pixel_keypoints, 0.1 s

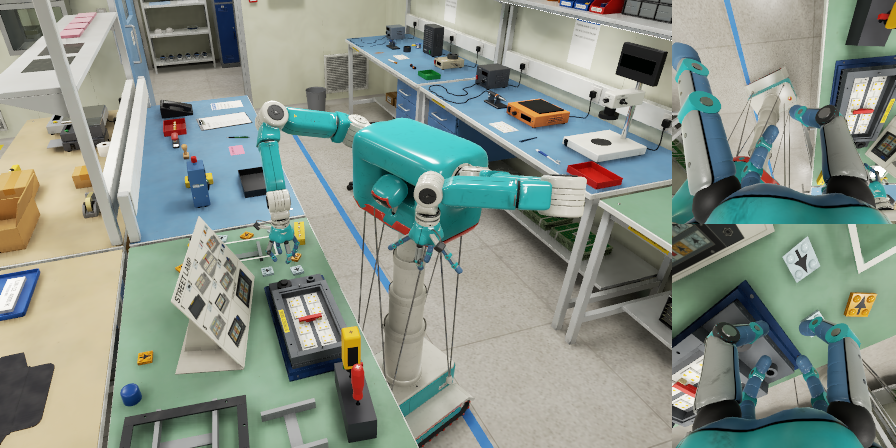R -177 108 1660, 2 85 53, 88 -27 40, 48, tips 0 -31 123, 31 0 123, 0 30 123, -31 0 123. L 228 99 1268, 3 85 53, -55 46 -70, 22, tips 0 18 123, 95 0 110, 0 -18 124, -96 0 108. Base. Camera 1071, -3 -85 -53

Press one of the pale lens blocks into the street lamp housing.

R443503499435552498456542501t500500500i500500500m500500500r500500500 L587499498580565497589550501t500499500i502500498m500500500r501500501 B498500487
